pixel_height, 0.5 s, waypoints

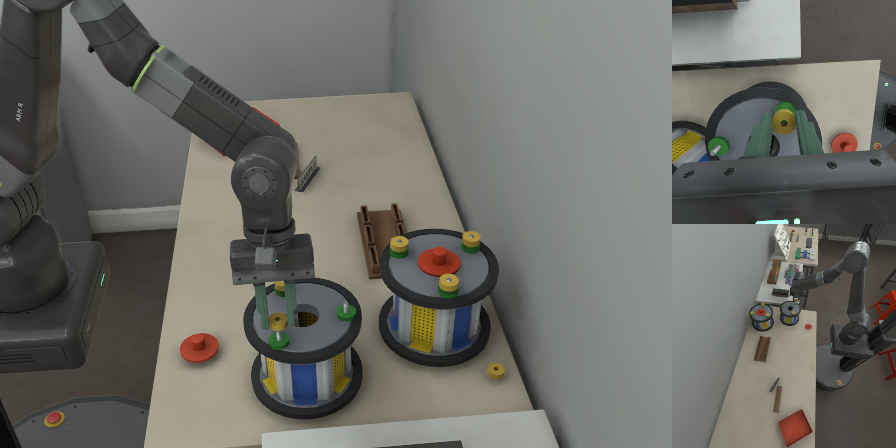R -98 716 755, 2 99 -17, -99 0 -12, 26. Base. Camera 903, -1 59 81, 100 2 0

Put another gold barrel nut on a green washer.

R277323175500500500474 B500500500
